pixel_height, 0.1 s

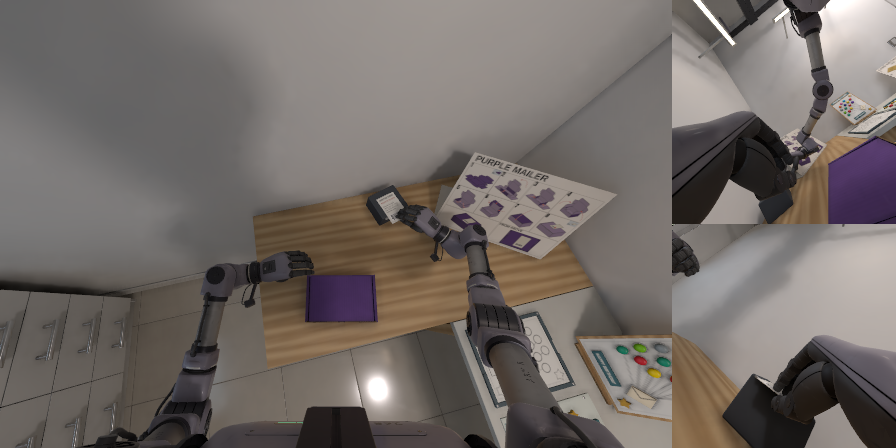R 242 776 329, -65 57 49, -46 -82 34, 5, tips 15 34 125, 21 54 126, 5 55 126, -11 51 122, -29 52 110. L -87 698 114, 76 63 13, -62 78 -11, 8, tips 15 -35 124, 21 -58 126, 5 -59 126, -12 -58 121, -31 -60 110. Base. Head 0 69. Camera 856, 0 93 36, 100 0 0

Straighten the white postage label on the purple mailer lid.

R399216080500500500495t500506500i500497499m500496499r501499500l501497500 L307270158500500500501t500500501i500500500m500500500r500500500l500500500 B500500500 E500500
